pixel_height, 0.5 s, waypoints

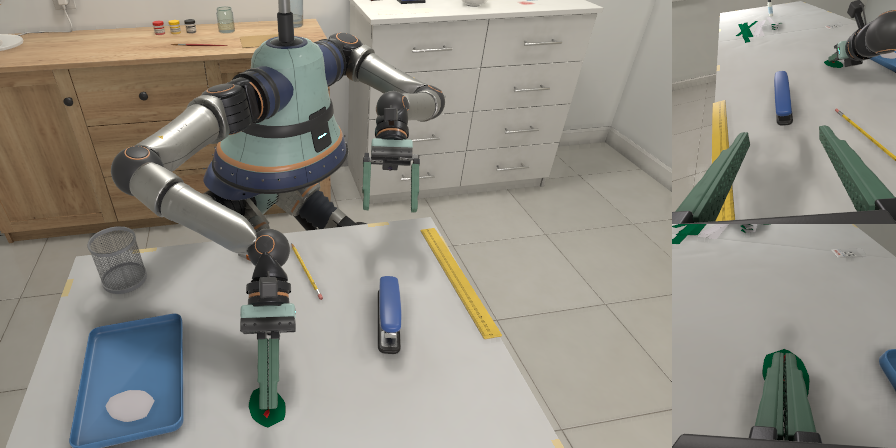R -100 638 428, 4 57 -82, -100 0 -5, 1. L 104 538 789, -7 49 -87, -100 -1 7, 80. Camera 657, 0 60 80, 100 0 0

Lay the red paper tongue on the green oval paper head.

R267399019501500500525 L390204117
